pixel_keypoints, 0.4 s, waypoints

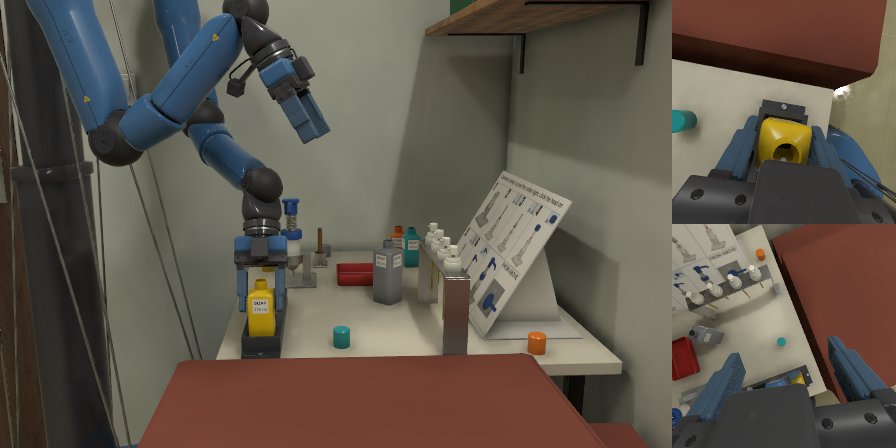R -36 -155 1018, 50 86 11, -16 22 -96, 94. L -135 145 1100, 2 97 -24, -100 1 -3, 55. Base. Camera 466, -1 -98 -22

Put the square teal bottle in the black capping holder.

R441265500 L432468528412561528453560528 B500500500
